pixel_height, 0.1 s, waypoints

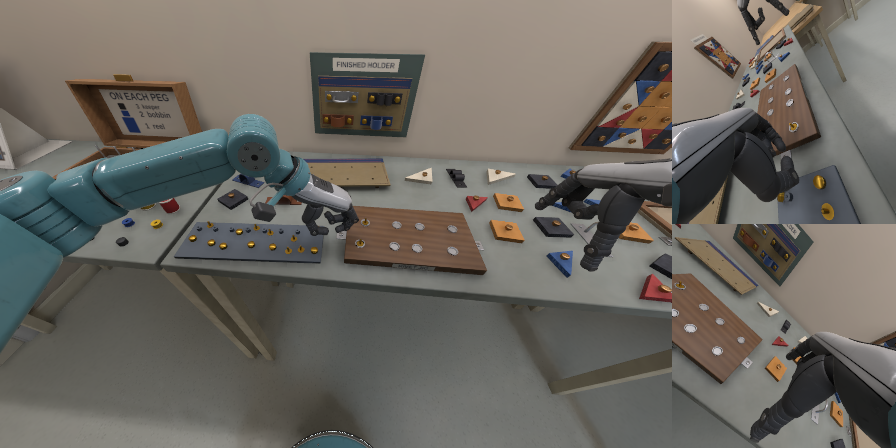R 342 246 229, 0 100 0, 9 0 100, 72, tips 15 -12 123, 16 105 124, 6 44 75. L -9 342 308, 0 100 0, -97 0 -24, 3, tips 18 -34 106, 18 -61 107, 6 -43 74. Base. Head 5 46. Camera 379, 0 72 70, 100 0 0

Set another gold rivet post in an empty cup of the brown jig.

R563228133500500500499t500500500i500500500m500500500 L300228036500499500499t500500500i500500500m500500500 B500500500 E498501
